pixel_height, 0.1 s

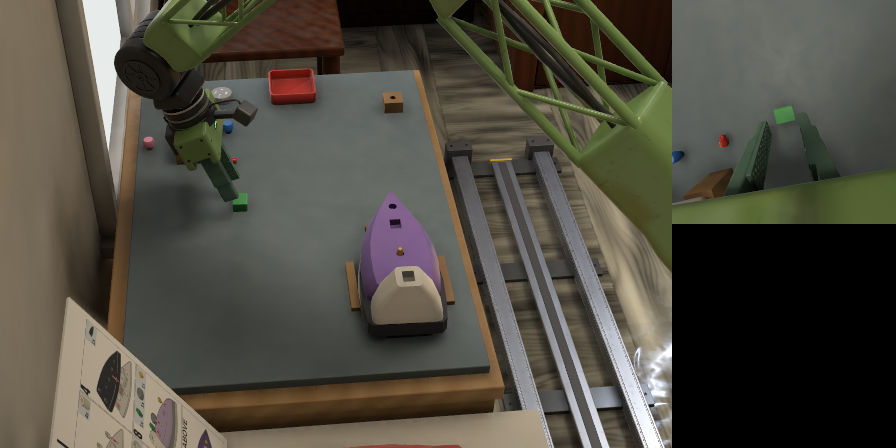R -154 1007 1254, 34 94 1, 3 0 -100, 35. Base. Camera 1054, 0 65 76, 100 0 0

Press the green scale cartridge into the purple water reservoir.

R232187048500500500500
